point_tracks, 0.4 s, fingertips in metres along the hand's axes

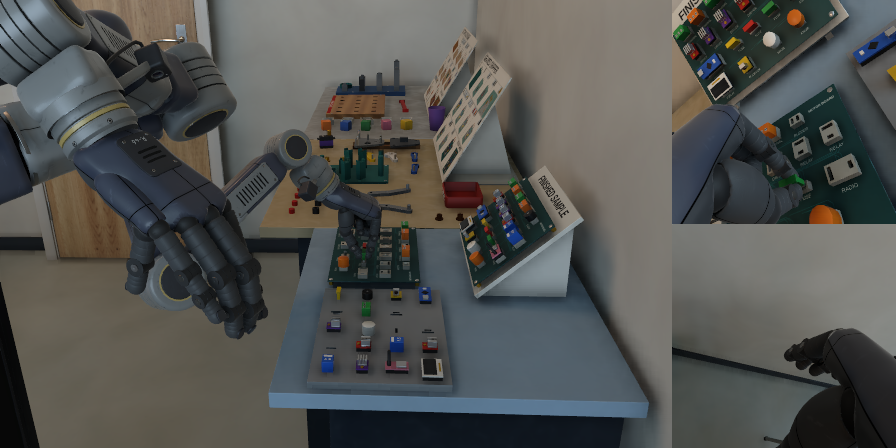R -117 57 547, 2 93 38, 90 15 -42, 96, tips 15 -12 123, 21 106 124, 4 106 125, -13 107 122, -28 104 102. L 52 51 1243, 11 89 43, -99 12 -1, 0, tips 16 -38 124, 18 -53 126, 6 -45 63, -10 -42 56, -22 -42 51. Base. Camera 1355, -3 -93 -38
0: (174.1, 150.6, 0.502)
1: (135.8, 280.2, 0.571)
2: (251.2, 307.8, 0.523)
3 thumb: (0.015, -0.012, 0.123)
4 index: (0.021, 0.106, 0.124)
5 middle: (0.004, 0.106, 0.125)
6 ring: (-0.013, 0.107, 0.122)
7 little: (-0.028, 0.104, 0.102)
10: (357.1, 190.8, 1.191)
11: (357.8, 251.1, 1.243)
12: (368.6, 249.8, 1.243)
13 thumb: (0.016, -0.038, 0.124)
14 index: (0.018, -0.053, 0.126)
15 middle: (0.006, -0.045, 0.063)
16 ring: (-0.010, -0.042, 0.056)
17 little: (-0.022, -0.042, 0.051)
base: (0.000, 0.000, 0.000)

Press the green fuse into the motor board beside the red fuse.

0: (174.0, 150.5, 0.502)
1: (135.7, 280.2, 0.571)
2: (251.0, 307.8, 0.523)
10: (357.1, 194.1, 1.193)
11: (357.4, 254.2, 1.245)
12: (368.4, 252.8, 1.245)
13 thumb: (0.020, -0.055, 0.118)
14 index: (0.020, -0.036, 0.119)
15 middle: (0.006, -0.045, 0.062)
